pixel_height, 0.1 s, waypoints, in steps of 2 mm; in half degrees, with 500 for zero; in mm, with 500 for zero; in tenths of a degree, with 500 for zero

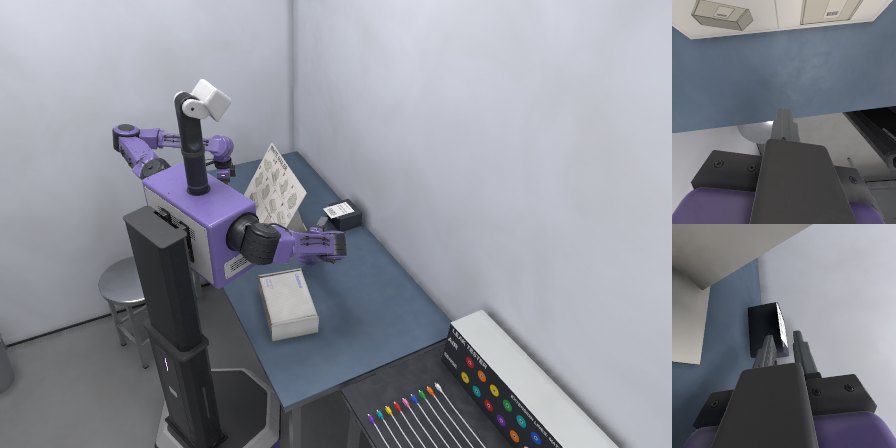R 6 1338 1734, 27 0 96, 0 -100 0, 27. L -393 1220 1765, 0 100 0, 15 0 -99, 0. Base. Camera 2222, 3 61 79, 100 -4 0

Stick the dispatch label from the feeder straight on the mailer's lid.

R324220439501499500503 L224191501500500500501 B501500500
